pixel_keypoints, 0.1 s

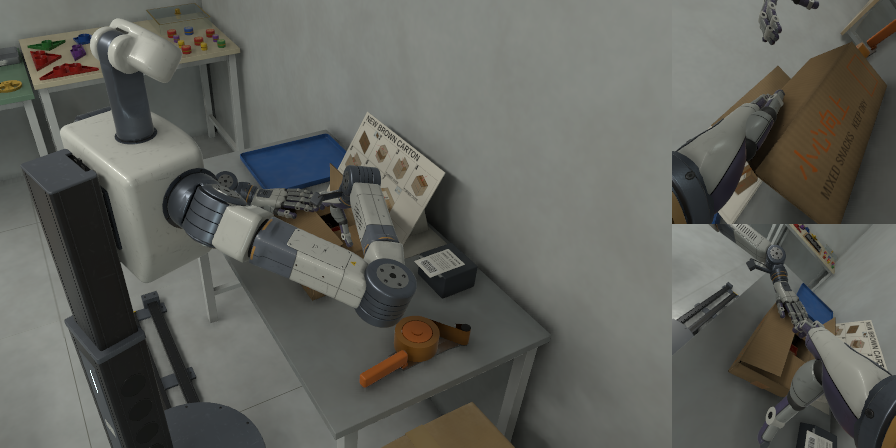R -6 13 1537, 0 80 60, -47 -53 71, 96, tips 16 -37 107, 21 130 107, 4 130 108, -13 130 104, -31 125 83. L -122 -2 1793, 61 66 44, -76 32 56, 29, tips 56 -104 74, 26 -142 98, 4 -153 102, -18 -145 97, -40 -123 85. Base. Camera 1154, 0 -80 -59

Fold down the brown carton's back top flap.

R497464487509544487486506488t500500500i500499500m500500501r500500500l500500500 L432456502451504501462498505i500506506m500500500r500500500l500500500 B500500500
